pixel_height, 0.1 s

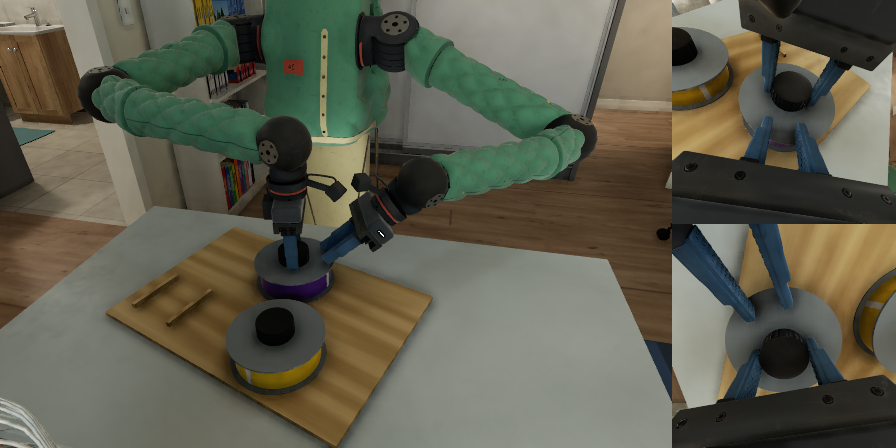R -87 461 660, 0 100 0, 0 0 -100, 55. L -23 463 665, -79 60 -9, -11 0 99, 30. Camera 534, -1 52 85, 100 2 0

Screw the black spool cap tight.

R293252072500501500525 L327253064501500498500
